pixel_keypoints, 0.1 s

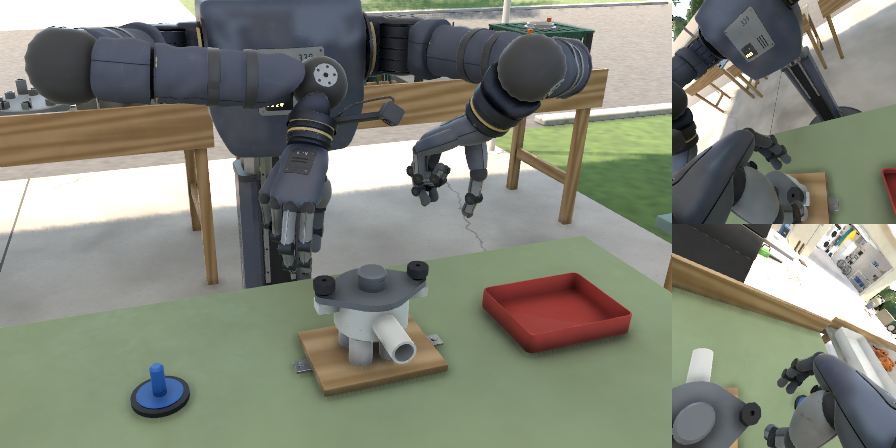R -37 38 820, -1 91 42, -27 40 -87, 47, tips 15 16 124, 23 78 125, 6 78 125, -10 40 66, -22 39 59. L 152 -32 863, 0 91 42, 71 30 -64, 47, tips 15 -16 124, 24 -77 125, 6 -78 125, -10 -40 66, -21 -39 60. Base. Camera 558, 0 -91 -42

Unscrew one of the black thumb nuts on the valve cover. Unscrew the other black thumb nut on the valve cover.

R479417506488530507470566503t500500500i500500500m500500500r500500500l500500500 L598382507610521503575495509t500500500i500500500m500500500r500500500l500500500 B500500500
